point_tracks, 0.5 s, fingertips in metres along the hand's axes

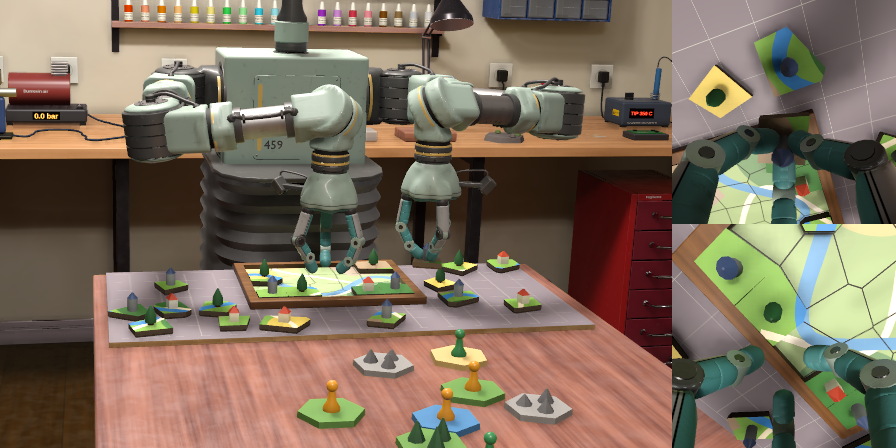R -15 61 1788, -4 97 23, 83 -10 55, 35, tips 0 -26 147, 22 13 147, -22 13 146. L 149 44 1826, -3 97 23, 41 22 -89, 10, tips 0 12 146, 12 -6 146, -11 -7 146. Base. Camera 1299, 3 -97 -23
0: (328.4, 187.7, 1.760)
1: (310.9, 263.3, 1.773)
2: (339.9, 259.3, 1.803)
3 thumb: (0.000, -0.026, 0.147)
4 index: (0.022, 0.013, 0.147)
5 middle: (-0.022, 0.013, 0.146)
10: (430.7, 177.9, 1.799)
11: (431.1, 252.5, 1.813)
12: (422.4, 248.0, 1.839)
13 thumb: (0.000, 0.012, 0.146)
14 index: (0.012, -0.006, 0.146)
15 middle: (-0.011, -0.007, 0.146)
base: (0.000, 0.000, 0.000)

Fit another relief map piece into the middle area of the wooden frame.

0: (260.5, 190.7, 1.718)
1: (250.8, 270.3, 1.721)
2: (266.2, 262.0, 1.771)
3 thumb: (0.000, -0.025, 0.146)
10: (367.1, 164.8, 1.890)
11: (361.8, 234.9, 1.910)
12: (367.1, 232.6, 1.927)
13 thumb: (0.000, 0.003, 0.141)
14 index: (0.001, 0.000, 0.139)
15 middle: (-0.001, 0.000, 0.139)
